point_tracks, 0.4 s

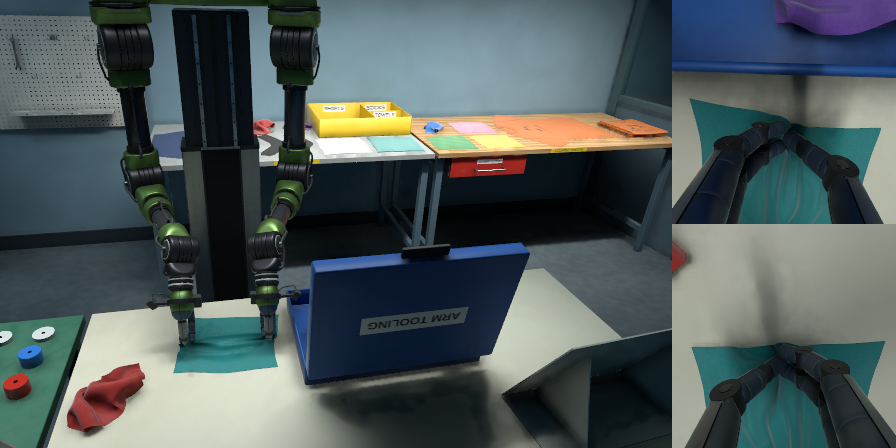R -382 296 1285, -3 89 45, -16 -45 88, 0, tips 0 -6 145, 12 3 147, -12 2 147. L -177 288 1316, -4 89 45, 16 45 -88, 0, tips 0 8 146, 12 -6 147, -12 -4 147. Base. Camera 864, 3 -90 -44
0: (181.0, 299.9, 1.231)
1: (185.7, 341.0, 1.277)
2: (186.5, 336.0, 1.294)
3: (0.000, -0.006, 0.145)
4: (0.012, 0.003, 0.147)
5: (-0.012, 0.002, 0.147)
10: (266.5, 294.8, 1.262)
11: (267.7, 335.2, 1.307)
12: (267.4, 330.3, 1.325)
13: (0.000, 0.008, 0.146)
14: (0.012, -0.006, 0.147)
15: (-0.012, -0.004, 0.147)
base: (0.000, 0.000, 0.000)

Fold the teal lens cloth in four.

0: (180.2, 296.2, 1.227)
1: (184.8, 337.5, 1.273)
2: (185.7, 332.4, 1.290)
3: (0.000, 0.025, 0.125)
4: (0.012, -0.022, 0.132)
5: (-0.012, -0.023, 0.132)
10: (266.5, 291.0, 1.259)
11: (267.8, 331.4, 1.305)
12: (267.5, 326.5, 1.322)
13: (0.000, -0.025, 0.125)
14: (0.012, 0.019, 0.132)
15: (-0.012, 0.021, 0.132)
